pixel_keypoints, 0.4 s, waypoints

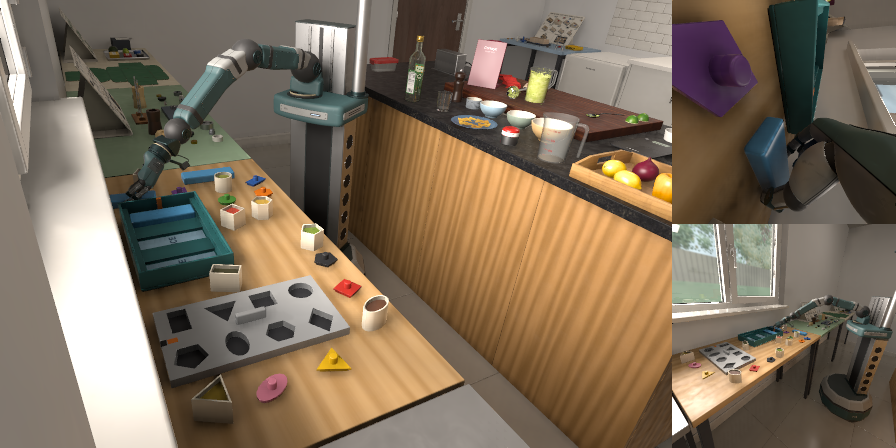R -583 -74 1358, -75 63 17, 22 49 -85, 31, tips 15 15 125, 15 78 125, 6 44 73. Base. Camera 643, 5 -87 -48

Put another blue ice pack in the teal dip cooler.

R321395486292433481290440491t501521496i502479496m500500495 B500500500
